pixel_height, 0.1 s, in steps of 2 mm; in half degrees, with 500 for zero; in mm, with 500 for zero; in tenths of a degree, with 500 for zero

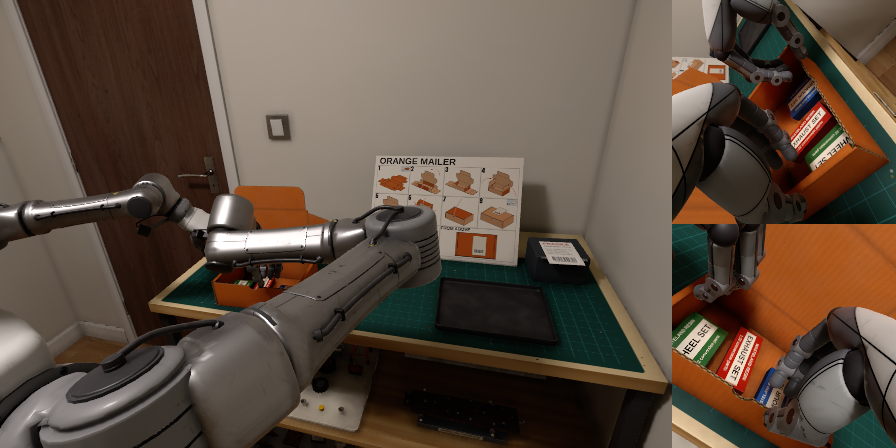R -206 474 775, 0 100 1, 25 -1 97, 18, tips 16 33 134, 25 68 135, 6 67 135, -11 68 131. L -328 463 863, 7 95 30, -98 1 21, 31, tips 14 -25 134, 25 -72 136, 6 -73 135, -11 -72 131. Base. Camera 1419, -3 41 91, 100 7 0

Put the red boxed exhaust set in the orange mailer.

R263276473500500500499t500500500i500500500m500500500r500500500 L221257478500500500497t500499500i500501500m500501500r500500500 B500500500
